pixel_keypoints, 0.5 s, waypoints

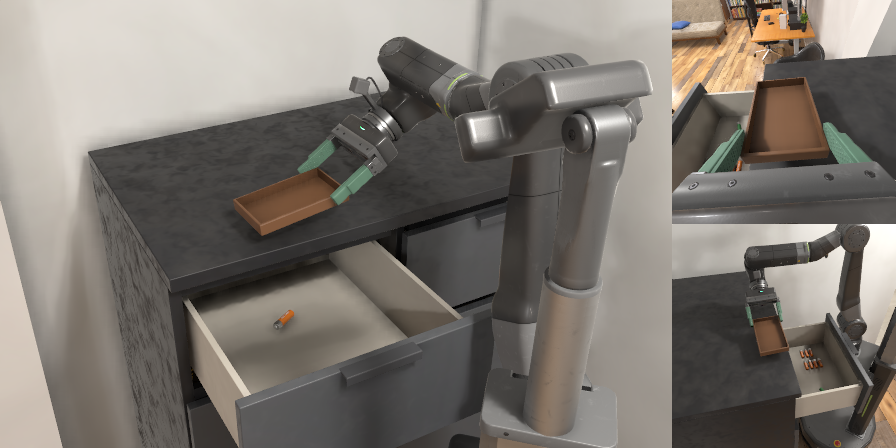R -23 -68 1270, -72 68 -10, -51 -43 75, 100. Camera 841, -1 -87 -50

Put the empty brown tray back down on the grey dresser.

R531393544489472547464434540
